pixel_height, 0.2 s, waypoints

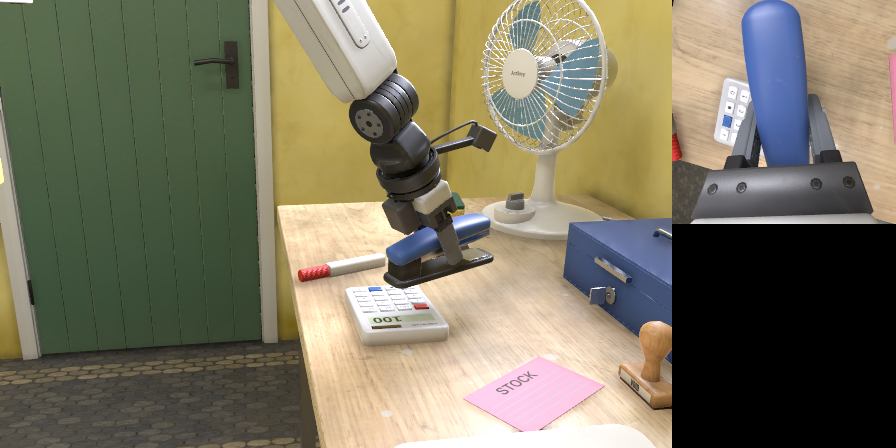R 122 257 714, 39 89 25, 52 1 -85, 35. Camera 352, 0 30 95, 100 0 0

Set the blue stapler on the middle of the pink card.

R492279092500499500490
